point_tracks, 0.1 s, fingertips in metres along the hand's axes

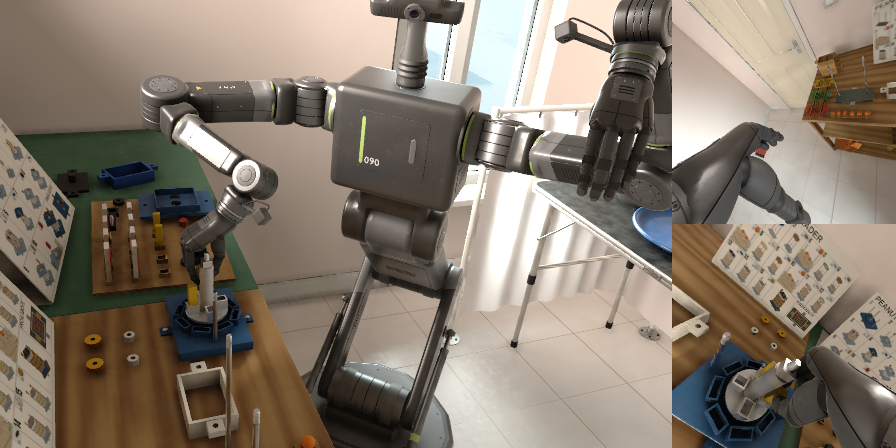R -263 105 1282, -10 88 46, -91 11 -41, 2, tips 16 34 124, 16 57 126, 7 45 63, -10 43 56, -22 42 51. L 358 -71 914, -8 88 47, 40 -40 82, 96, tips 15 12 123, 21 -106 124, 4 -106 125, -13 -107 122, -28 -104 102. Base. Camera 816, 8 -88 -47
0: (201.9, 222.6, 1.227)
1: (206.9, 275.7, 1.286)
2: (195.8, 277.3, 1.277)
3 thumb: (0.016, 0.034, 0.124)
4 index: (0.016, 0.057, 0.126)
5 middle: (0.007, 0.045, 0.063)
6 ring: (-0.010, 0.043, 0.056)
7 little: (-0.022, 0.042, 0.051)
10: (614.7, 89.4, 0.858)
11: (593.4, 159.3, 0.962)
12: (586.7, 187.5, 0.867)
13 thumb: (0.015, 0.012, 0.123)
14 index: (0.021, -0.106, 0.124)
15 middle: (0.004, -0.106, 0.125)
16 ring: (-0.013, -0.107, 0.122)
17 little: (-0.028, -0.104, 0.102)
base: (0.000, 0.000, 0.000)

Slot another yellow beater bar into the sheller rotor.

0: (202.2, 222.7, 1.227)
1: (207.5, 275.7, 1.287)
2: (195.8, 277.3, 1.278)
3 thumb: (0.016, 0.033, 0.124)
4 index: (0.016, 0.058, 0.126)
6 ring: (-0.011, 0.044, 0.055)
10: (614.8, 89.6, 0.858)
11: (593.4, 159.5, 0.962)
12: (586.8, 187.7, 0.867)
